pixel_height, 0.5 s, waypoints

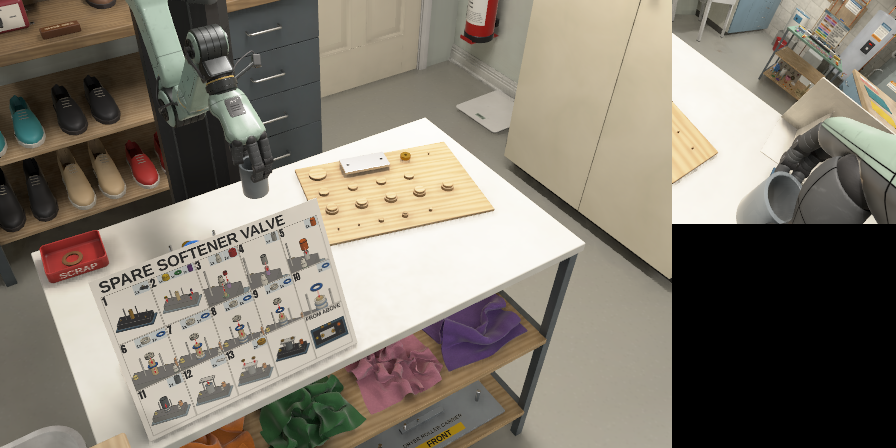R -187 844 1154, 0 100 1, 49 1 -87, 50, tips 19 23 148, 31 91 149, 8 91 150, -13 51 67. Base. Camera 1042, -1 66 75, 100 1 0

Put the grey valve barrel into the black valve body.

R199195227499502500486t502521496i499488498m499490497r500500500 B500500500
